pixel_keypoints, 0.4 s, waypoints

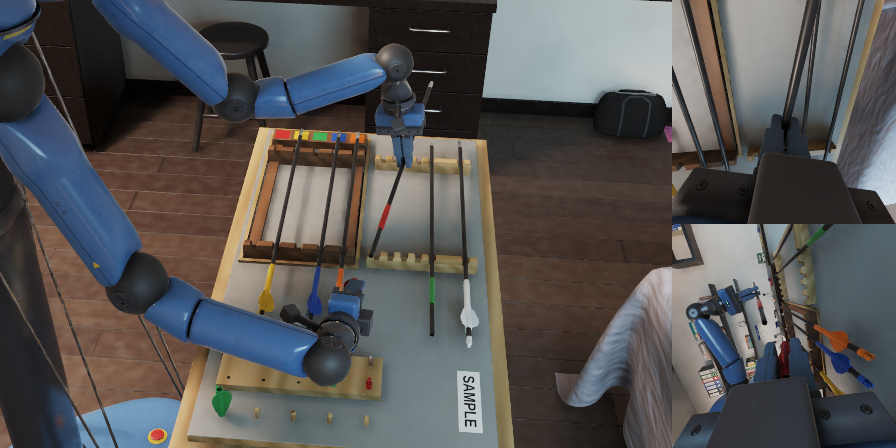R 35 119 1597, 22 -41 89, -4 90 43, 16. L 144 -135 1913, 13 81 57, 96 4 -28, 8. Base. Camera 1229, 1 -79 -61

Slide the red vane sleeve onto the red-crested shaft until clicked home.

R518641523534567514533580512 L562328500572403501563403499 B500500500
